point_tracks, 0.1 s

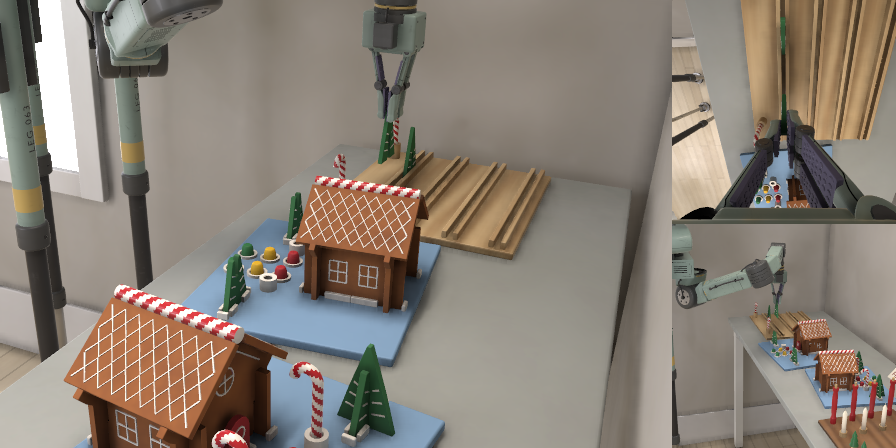R 84 -182 1185, -3 91 40, 91 19 -37, 7. Base. Camera 474, 3 -91 -40
0: (393.1, 28.9, 1.137)
1: (380.3, 105.6, 1.190)
2: (396.4, 108.0, 1.180)
base: (0.000, 0.000, 0.000)

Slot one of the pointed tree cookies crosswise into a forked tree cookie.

0: (383.7, 13.8, 1.096)
1: (370.9, 93.7, 1.151)
2: (387.5, 96.5, 1.138)
